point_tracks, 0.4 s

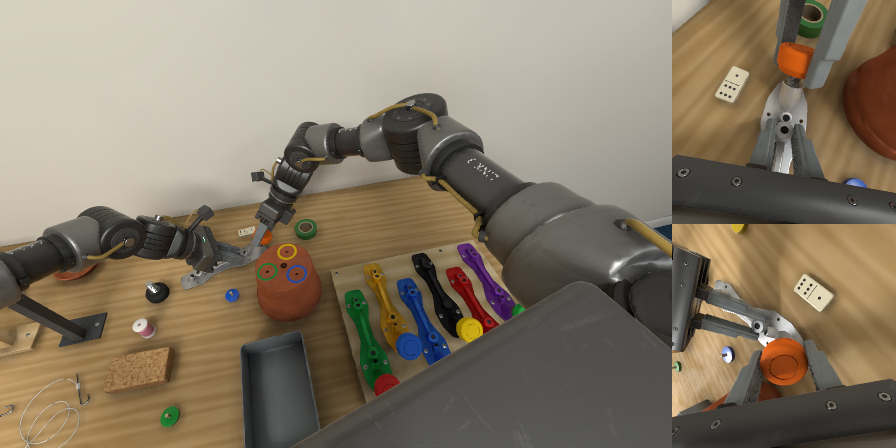R -194 33 752, -49 76 43, 23 -36 91, 47. L -256 78 744, 55 25 80, 52 65 -56, 19. Base. Camera 623, 0 -65 -76
0: (279.4, 199.1, 0.701)
1: (254.5, 241.2, 0.722)
2: (266.4, 230.9, 0.783)
10: (191.5, 244.7, 0.648)
11: (238.1, 258.8, 0.733)
12: (233.0, 248.1, 0.755)
base: (0.000, 0.000, 0.000)

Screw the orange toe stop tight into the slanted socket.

0: (279.7, 199.0, 0.701)
1: (248.9, 233.2, 0.735)
2: (271.9, 237.7, 0.770)
10: (192.0, 244.8, 0.648)
11: (237.8, 257.5, 0.736)
12: (234.1, 249.6, 0.752)
